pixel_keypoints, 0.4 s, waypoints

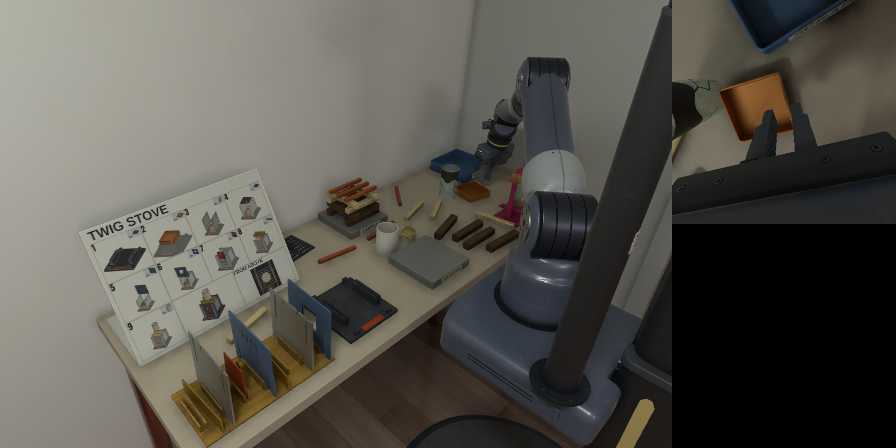R 464 -146 1507, -10 74 66, 88 -25 41, 19. Base. Camera 748, -1 -84 -54

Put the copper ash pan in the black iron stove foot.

R656397519
